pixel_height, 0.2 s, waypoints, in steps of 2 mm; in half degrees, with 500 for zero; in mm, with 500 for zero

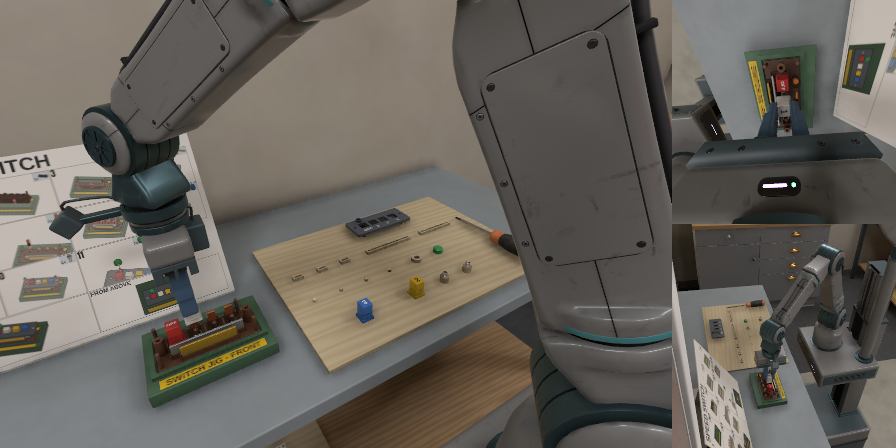R -213 319 366, 0 100 0, -48 0 87, 17. Camera 1270, -2 49 87, 100 4 0

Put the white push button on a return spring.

R187306470501500500483
